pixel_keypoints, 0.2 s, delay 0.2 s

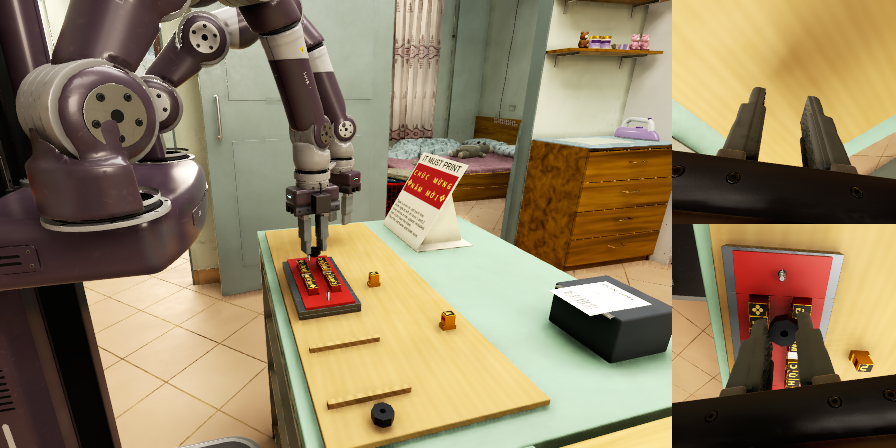R -45 43 776, 0 95 31, 87 -15 47, 24. L 8 -16 978, -1 95 32, -80 -20 56, 33. Base. Camera 375, 0 -95 -32

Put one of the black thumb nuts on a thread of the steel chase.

R471441546467524554476522538 L503419504494485504512491506 B500500500
